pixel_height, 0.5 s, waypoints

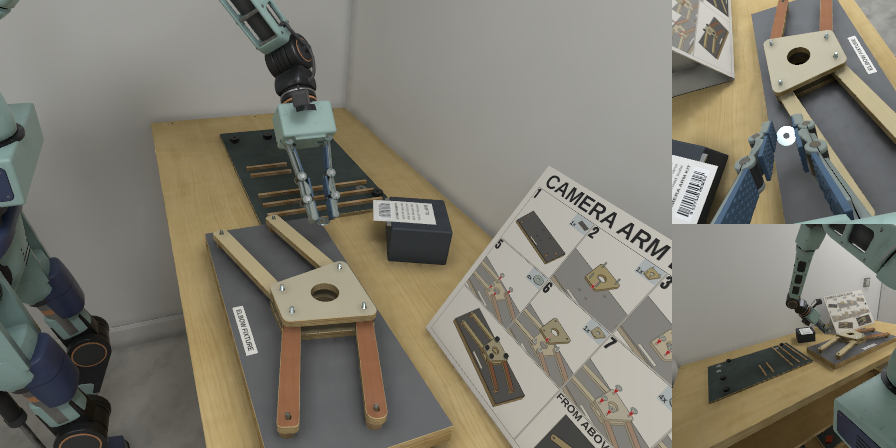R -3 420 714, 25 72 -65, -93 0 -36, 22. Base. Camera 541, 3 53 85, 100 -5 0

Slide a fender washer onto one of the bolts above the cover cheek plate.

R337239116500500500497 B500500500
